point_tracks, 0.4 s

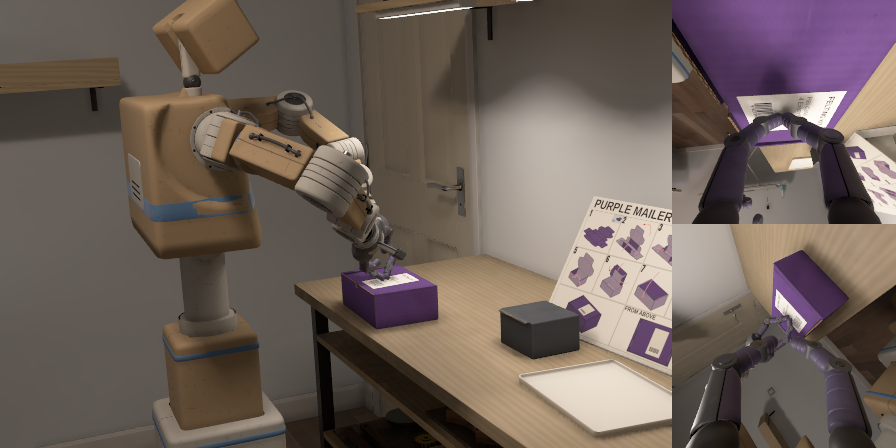R 94 66 1903, 25 30 92, -53 84 -13, 14, tips 0 -15 146, 0 16 147. L 112 117 2087, 28 93 -23, 93 -20 32, 0, tips 0 4 145, 0 -7 146. Base. Camera 1458, -6 -98 -19
0: (366.8, 237.9, 1.793)
1: (383.4, 247.5, 1.905)
2: (375.0, 261.2, 1.901)
3: (0.000, -0.015, 0.146)
4: (0.000, 0.016, 0.147)
10: (368.3, 225.0, 2.114)
11: (387.2, 272.3, 2.090)
12: (379.3, 274.2, 2.084)
13: (0.000, 0.004, 0.145)
14: (0.000, -0.007, 0.146)
base: (0.000, 0.000, 0.000)

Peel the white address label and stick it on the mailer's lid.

0: (367.4, 238.3, 1.793)
1: (384.0, 247.9, 1.905)
2: (375.6, 261.5, 1.901)
10: (365.4, 222.5, 2.110)
11: (384.3, 269.8, 2.087)
12: (376.5, 271.7, 2.080)
13: (0.000, -0.009, 0.139)
14: (0.000, 0.012, 0.137)
